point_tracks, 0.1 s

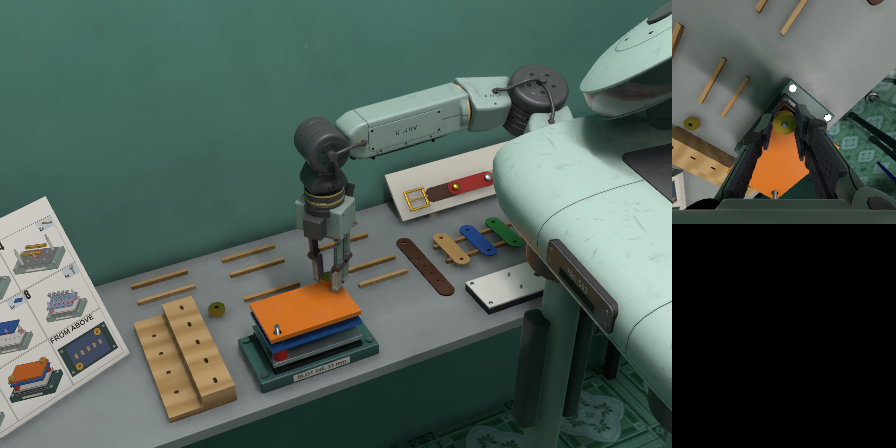R -12 82 1429, 4 83 56, 89 23 -40, 27. Base. Camera 1774, -5 -82 -57
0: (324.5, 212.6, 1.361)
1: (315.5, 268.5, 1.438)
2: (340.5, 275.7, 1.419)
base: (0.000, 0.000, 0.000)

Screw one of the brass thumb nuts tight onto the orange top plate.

0: (324.3, 212.8, 1.360)
1: (318.9, 269.1, 1.436)
2: (336.7, 275.4, 1.420)
